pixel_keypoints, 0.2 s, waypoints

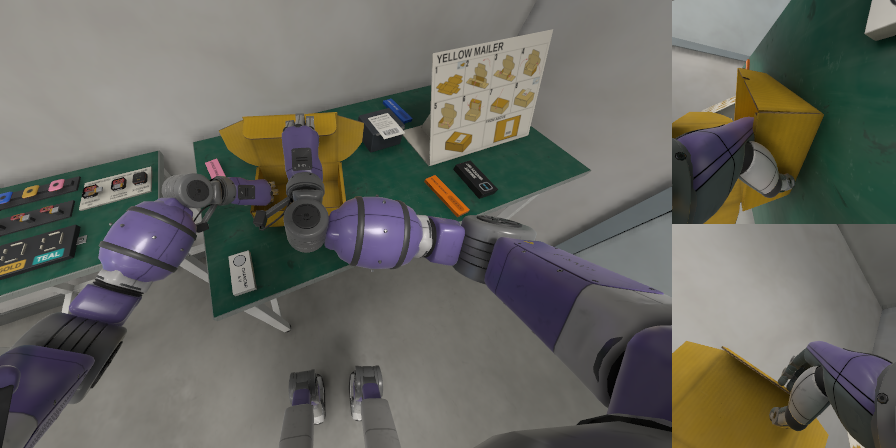R -80 -175 484, -7 -45 89, -5 -89 -45, 33, tips 15 23 124, 21 71 125, 4 71 125, -12 71 122. L -213 -85 649, -12 -20 97, -99 -3 -13, 8, tips 14 -35 124, 21 -57 125, 4 -58 125, -12 -54 121. Base. Head -4 59. Camera 1316, 0 -52 -86

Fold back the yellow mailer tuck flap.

R453371381462389413459351424t500500500i500500500m500499500r500500500 L416462505423455504429456502t500489497i500506498m500502499r501501500
